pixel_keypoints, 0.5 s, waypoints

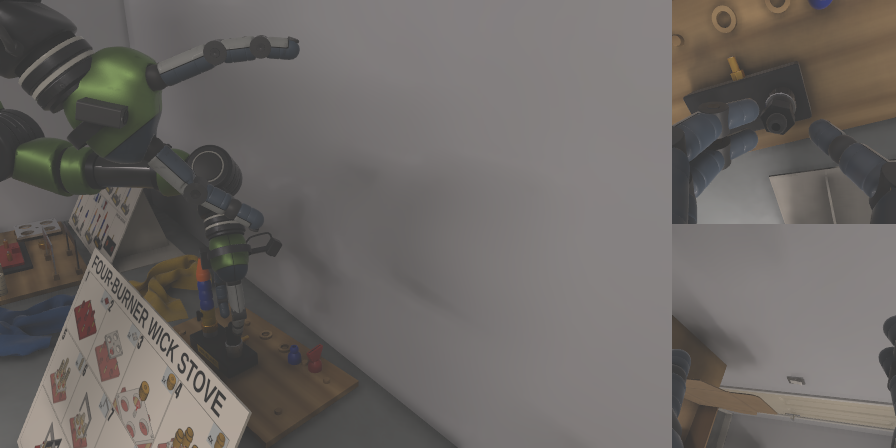R -62 -73 426, 97 18 18, 23 -91 -34, 126, tips 0 -75 146, 12 74 147, -12 74 147. L -166 152 829, -1 90 44, 36 41 -84, 34, tips 0 26 146, 12 -25 146, -12 -25 147. Base. Camera 562, 0 -93 -37

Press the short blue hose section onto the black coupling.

R279321501412488501444236501t500500500i500500500m500500500 L394526498395635502420615483t500499499i500500500m500500500 B500500500
